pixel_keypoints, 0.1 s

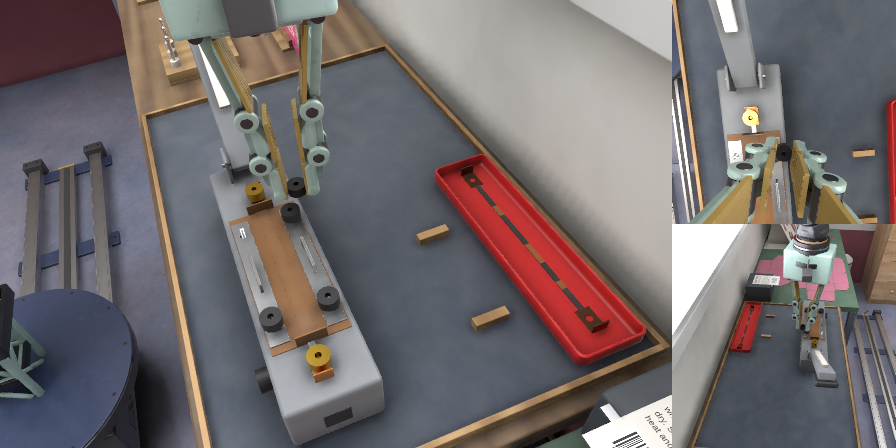R -42 -52 521, 12 68 72, 99 -17 0, 18. Camera 1245, -11 -68 -72

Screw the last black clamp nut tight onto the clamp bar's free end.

R405264487425438484444426493
